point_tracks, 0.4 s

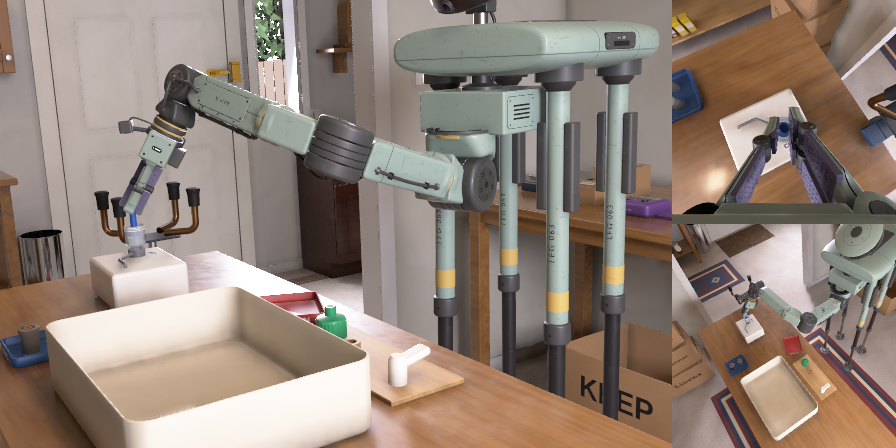R -385 -39 1493, -46 87 15, -8 -21 98, 11. Base. Camera 426, -5 -98 -20
0: (158.9, 146.1, 1.475)
1: (130.1, 203.8, 1.477)
2: (132.9, 200.9, 1.508)
base: (0.000, 0.000, 0.000)

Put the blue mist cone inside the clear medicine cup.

0: (159.5, 153.5, 1.478)
1: (130.7, 211.1, 1.481)
2: (133.4, 208.2, 1.509)
